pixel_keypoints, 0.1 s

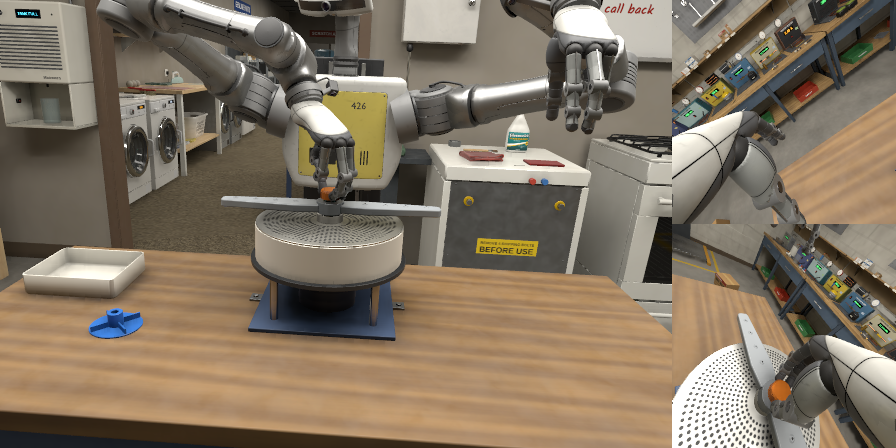R -9 -60 856, -4 95 31, 59 28 -76, 25, tips 15 29 134, 26 71 135, 7 71 135, -11 46 60. L 309 -147 682, -4 95 31, 6 -31 95, 104, tips 9 10 133, 26 -112 135, 6 -113 135, -11 -43 71. Base. Camera 1245, 4 -95 -31

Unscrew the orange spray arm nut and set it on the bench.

R497341500488443495499449507t500500501i500500501m500499500r500500500 L740197500t500500500i500500500r500500500 B500500500
